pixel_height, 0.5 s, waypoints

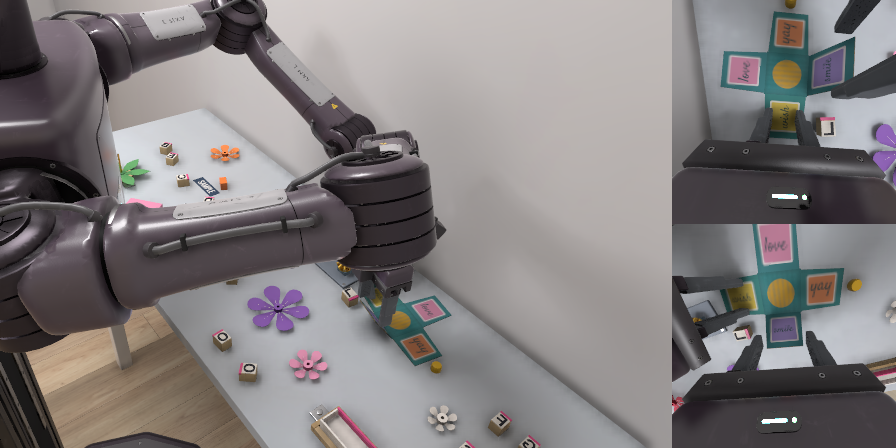R 114 669 655, 0 100 0, 44 0 -90, 62. L 135 716 742, 21 87 -44, -90 0 -43, 32. Base. Camera 733, 4 61 79, 100 -7 0

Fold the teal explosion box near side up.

R363306064500500500468 L379289013500500500501 B500500500
